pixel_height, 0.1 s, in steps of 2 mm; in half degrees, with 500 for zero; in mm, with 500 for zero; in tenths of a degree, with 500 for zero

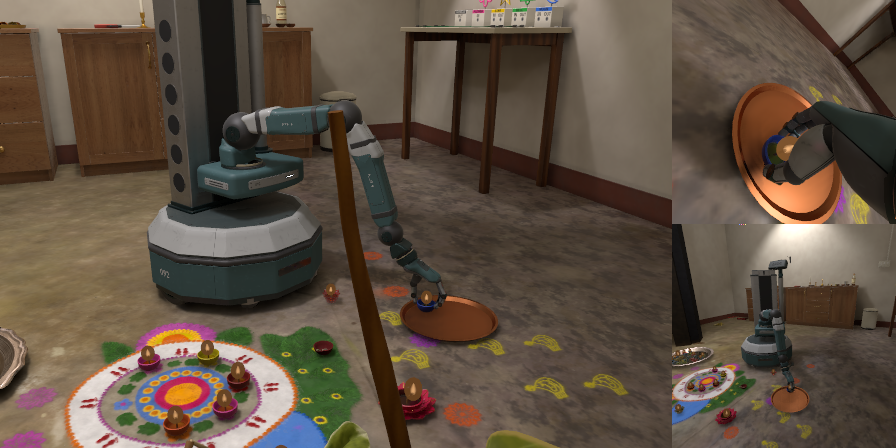R 269 783 1575, 0 100 0, 93 0 -37, 48, tips 16 16 124, 21 78 125, 4 79 125. Base. Camera 815, 0 32 95, 100 0 0

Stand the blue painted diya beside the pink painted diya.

R426299019500500500485t500510498i500493499m500494499
